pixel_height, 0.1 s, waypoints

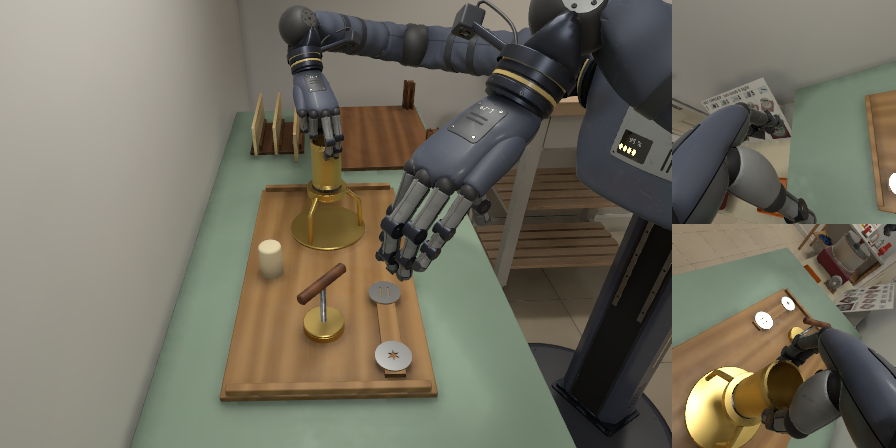R -24 414 839, 0 100 0, 32 0 -95, 51, tips 15 13 125, 24 79 126, 6 79 126, -10 44 56, -22 42 51. L 96 281 376, 0 100 0, 86 0 51, 96, tips 15 12 123, 21 -106 124, 4 -106 125, -13 -107 122, -28 -104 102. Base. Camera 622, -1 58 81, 100 1 0

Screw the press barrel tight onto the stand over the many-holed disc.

R325147203500500500485t501520497i499490499m500489498r500499500l500500500 L437233341 B500500500
